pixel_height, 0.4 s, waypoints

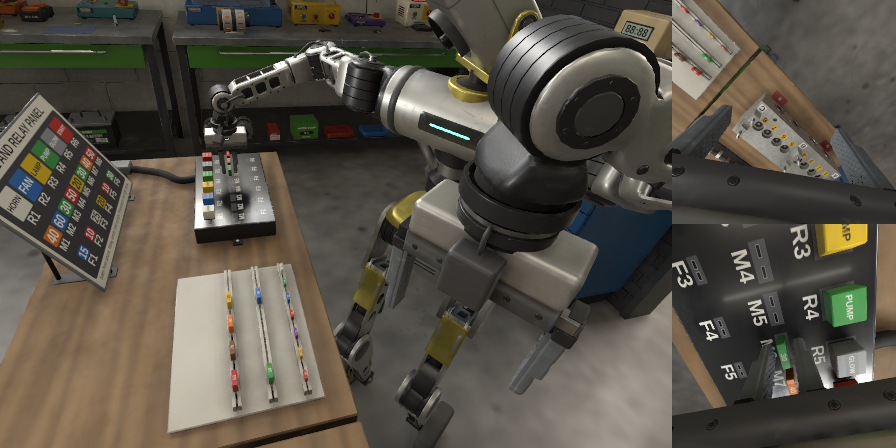R -270 589 979, 0 100 0, -96 1 -27, 22. L 123 266 198, 0 100 0, 75 0 -66, 110. Base. Camera 634, 5 62 78, 100 -8 0

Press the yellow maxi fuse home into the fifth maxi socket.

R227163074500500500500 L453330368 B500500500
